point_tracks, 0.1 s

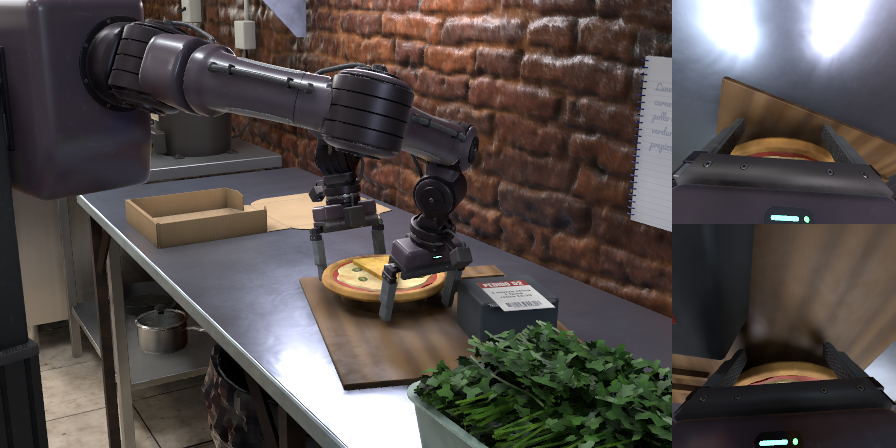R 131 131 1330, -12 87 48, -88 14 -46, 110. L 30 82 1508, 13 99 4, 87 -14 46, 110. Base. Camera 519, -1 -96 -27
0: (429.2, 240.5, 1.272)
1: (448.9, 296.8, 1.361)
2: (382.2, 311.8, 1.300)
10: (342.6, 202.6, 1.503)
11: (381.5, 262.0, 1.538)
12: (320.0, 273.5, 1.478)
base: (0.000, 0.000, 0.000)

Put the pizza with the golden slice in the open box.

0: (429.2, 240.3, 1.272)
1: (448.9, 296.7, 1.360)
2: (382.2, 311.6, 1.300)
10: (342.4, 202.1, 1.504)
11: (381.3, 261.4, 1.539)
12: (319.8, 273.0, 1.478)
